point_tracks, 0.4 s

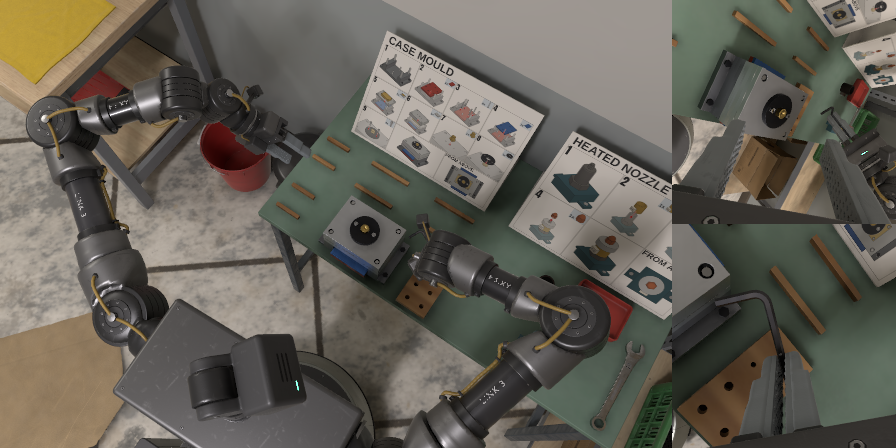R 224 63 1266, 15 -8 99, 83 -53 -17, 5. L -88 -151 1211, 70 43 58, 67 -8 -74, 60. Base. Camera 1347, -2 -37 -93
0: (435.1, 257.9, 1.148)
1: (428.8, 253.5, 1.269)
2: (438.2, 247.9, 1.264)
10: (251.0, 124.2, 1.141)
11: (305.7, 150.2, 1.181)
12: (283.3, 156.7, 1.240)
base: (0.000, 0.000, 0.000)

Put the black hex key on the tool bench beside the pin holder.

0: (446.3, 269.3, 1.164)
1: (439.9, 271.0, 1.283)
2: (450.5, 269.8, 1.279)
10: (251.2, 124.2, 1.142)
11: (305.9, 150.3, 1.181)
12: (283.4, 156.8, 1.240)
